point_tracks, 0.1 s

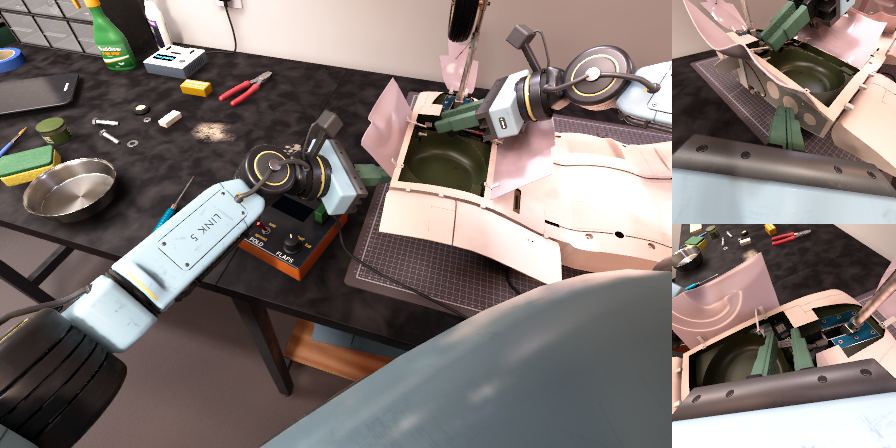R 189 -175 574, -68 3 73, 53 -68 52, 20. L 79 -82 559, 84 -10 53, 38 81 -45, 0. Camera 1323, 0 -64 -77
0: (522.3, 99.7, 0.487)
1: (441.4, 126.6, 0.564)
2: (449.9, 114.3, 0.585)
10: (319.8, 175.4, 0.495)
11: (385.1, 178.3, 0.554)
12: (379.8, 169.3, 0.563)

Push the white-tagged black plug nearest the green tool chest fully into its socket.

0: (522.3, 100.3, 0.485)
1: (441.6, 126.2, 0.564)
2: (449.9, 113.9, 0.583)
10: (320.6, 175.5, 0.495)
11: (386.5, 179.7, 0.553)
12: (379.8, 168.5, 0.565)
